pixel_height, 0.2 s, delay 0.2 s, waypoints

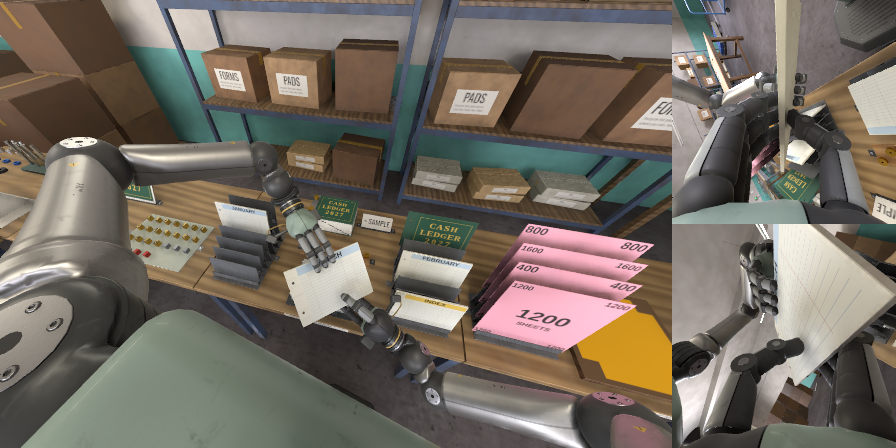R 19 552 244, -77 -39 51, -13 87 48, 0, tips 0 12 131, 23 29 147, 0 29 147, -23 29 147. L -33 498 311, 50 58 -64, -23 80 55, 0, tips 0 10 144, 23 -8 146, 0 -7 146, -23 -6 146. Base. Camera 819, 0 75 66, 100 0 0

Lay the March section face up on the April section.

R343295265500500500500t500509493i500485496m500486497r500486496 L322262319500500500500t500498499i500502499m500502499r500502499 B500500500
